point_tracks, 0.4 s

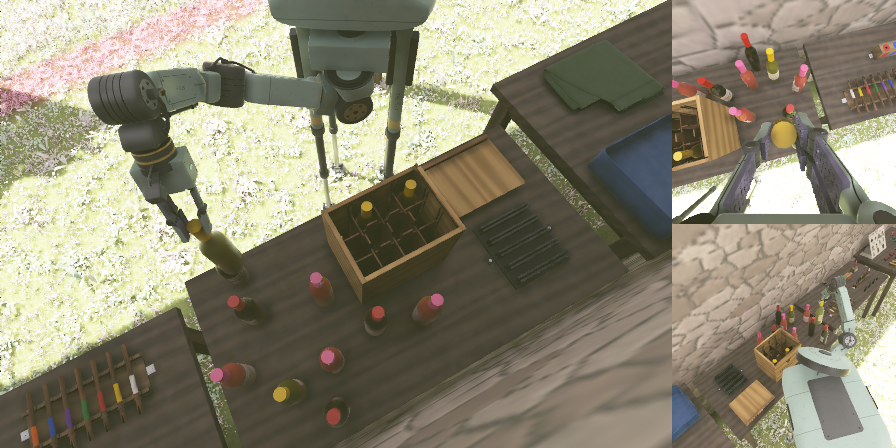R -262 3 683, 14 74 66, -98 22 -3, 29. Base. Camera 1860, -6 -39 -92
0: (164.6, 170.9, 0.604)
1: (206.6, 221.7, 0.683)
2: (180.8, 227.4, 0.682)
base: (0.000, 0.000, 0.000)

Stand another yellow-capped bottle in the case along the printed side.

0: (213.0, 138.3, 0.596)
1: (243.9, 194.7, 0.675)
2: (233.3, 197.6, 0.674)
